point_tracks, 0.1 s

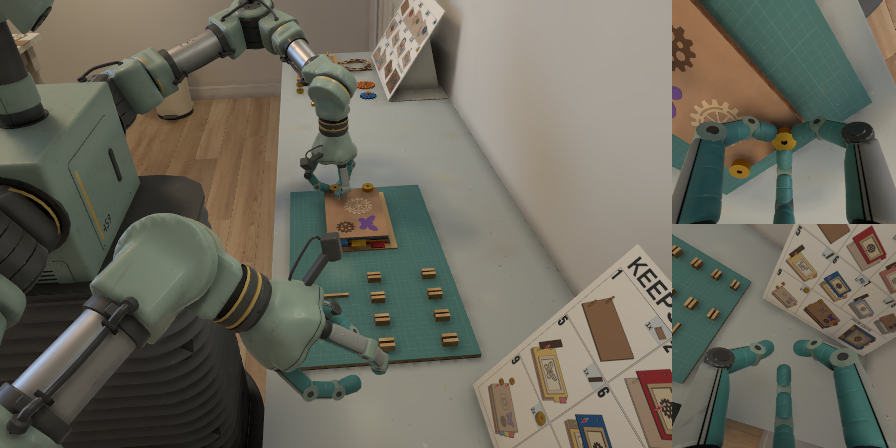R 28 154 522, 72 51 47, 7 62 -78, 27, tips 0 -22 146, 18 10 146, -19 11 146. L -1 -71 1047, 2 79 62, -99 -6 11, 19, tips 0 18 132, 15 -8 132, -15 -8 132. Base. Camera 626, -2 -79 -62
0: (275.8, 317.2, 0.466)
1: (358.1, 345.6, 0.540)
2: (362.9, 381.8, 0.504)
3: (0.000, -0.022, 0.146)
4: (0.018, 0.010, 0.146)
5: (-0.019, 0.011, 0.146)
10: (333.1, 142.4, 0.973)
11: (325.7, 190.4, 1.049)
12: (343.1, 191.3, 1.045)
13: (0.000, 0.018, 0.132)
14: (0.015, -0.008, 0.132)
15: (-0.015, -0.008, 0.132)
base: (0.000, 0.000, 0.000)

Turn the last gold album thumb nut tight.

0: (275.6, 317.2, 0.466)
1: (358.0, 345.6, 0.540)
2: (362.7, 381.8, 0.504)
5: (-0.018, 0.011, 0.146)
10: (333.0, 142.1, 0.972)
11: (328.8, 190.3, 1.048)
12: (339.7, 190.7, 1.045)
13: (0.000, 0.015, 0.131)
14: (0.010, -0.005, 0.129)
15: (-0.009, -0.005, 0.129)
